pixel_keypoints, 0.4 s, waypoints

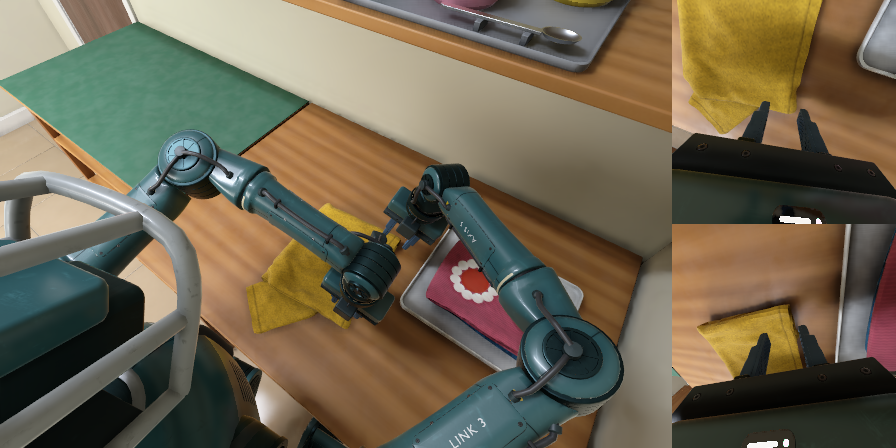R 133 27 750, -21 45 87, 80 58 -10, 40. L 22 151 658, -13 42 90, 82 56 -15, 40. Base. Camera 1492, -1 -59 -81

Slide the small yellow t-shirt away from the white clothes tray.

R588494560550511548570537557 L507595587519644553496622566
